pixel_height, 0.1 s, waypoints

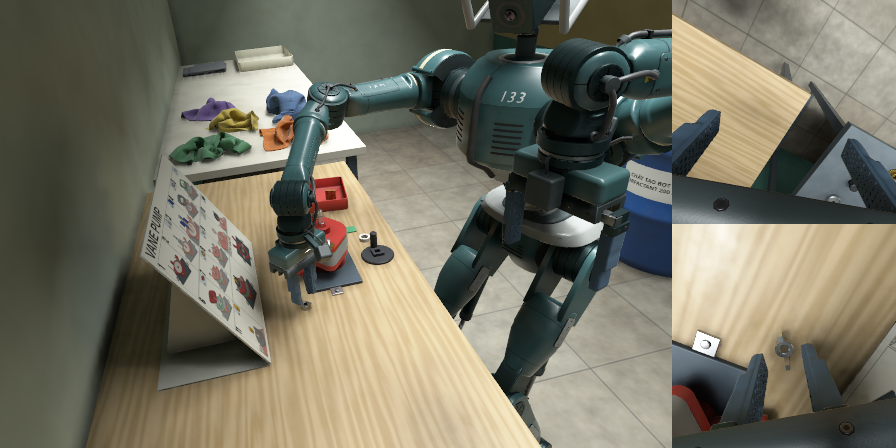R -108 584 765, -1 100 1, -63 0 -78, 32. L 232 335 483, 0 100 0, 50 0 -86, 110. Base. Camera 624, -4 49 87, 100 8 0

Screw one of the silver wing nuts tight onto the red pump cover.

R304299020500498500500 L552253289 B500500500
